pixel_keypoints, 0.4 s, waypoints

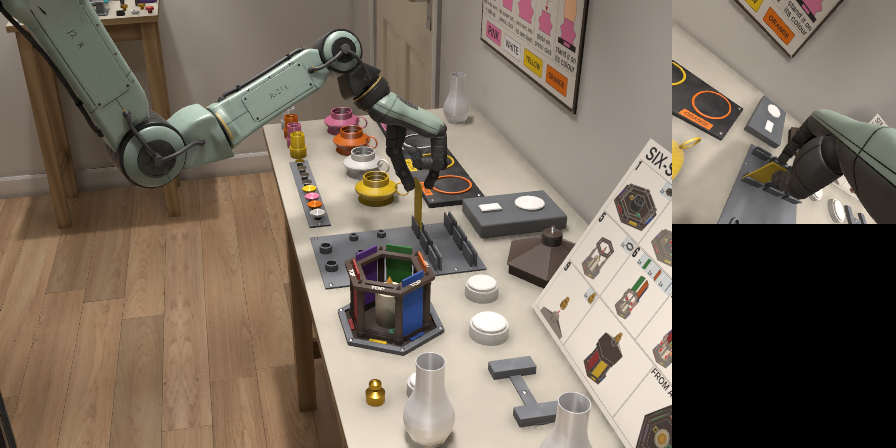R 143 -75 1391, 9 93 34, 100 -8 -5, 4, tips 19 39 149, 21 73 150, 7 52 89, -13 48 80. Base. Camera 1556, -3 -88 -47

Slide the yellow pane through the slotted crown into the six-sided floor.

R578332500576434500588433500t500509500i501492500m501500499r500500499
